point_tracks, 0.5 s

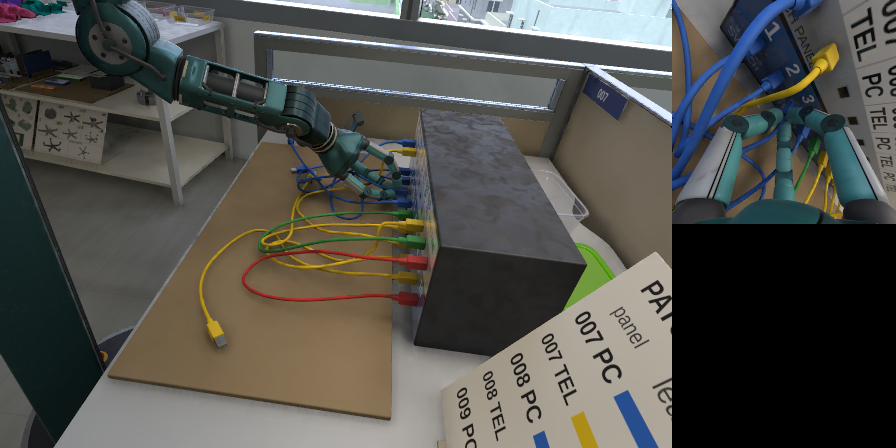R 104 -70 803, 80 54 26, 19 17 -97, 6, tips 0 -11 153, 11 6 152, -9 5 153. Base. Camera 442, 7 -82 -57
0: (339.1, 150.2, 0.773)
1: (386.8, 185.9, 0.816)
2: (391.0, 187.1, 0.791)
3: (0.000, -0.011, 0.153)
4: (0.011, 0.006, 0.152)
5: (-0.009, 0.005, 0.153)
base: (0.000, 0.000, 0.000)

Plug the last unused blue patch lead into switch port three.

0: (344.8, 149.9, 0.770)
1: (392.6, 186.1, 0.810)
2: (396.0, 187.1, 0.791)
3: (0.000, 0.004, 0.145)
4: (-0.006, -0.004, 0.142)
5: (0.009, -0.006, 0.141)
